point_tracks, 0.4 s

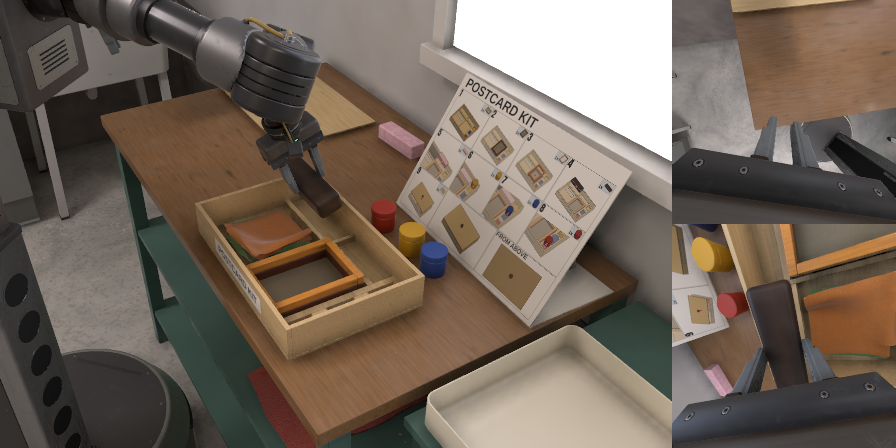R -56 -87 1346, 28 67 68, -82 54 -19, 50. L -520 -416 1660, 26 76 60, 16 58 -80, 20. Base. Camera 842, 0 -81 -59
0: (284.6, 128.8, 1.264)
1: (320.6, 167.4, 1.353)
2: (290.3, 186.7, 1.339)
10: (89.2, -3.4, 1.588)
11: (112.3, 48.5, 1.644)
12: (113.9, 42.0, 1.676)
base: (0.000, 0.000, 0.000)

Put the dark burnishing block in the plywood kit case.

0: (288.4, 138.9, 1.285)
1: (321.3, 177.9, 1.372)
2: (297.3, 193.4, 1.362)
10: (88.9, -3.5, 1.587)
11: (112.1, 48.4, 1.643)
12: (113.6, 42.0, 1.675)
base: (0.000, 0.000, 0.001)
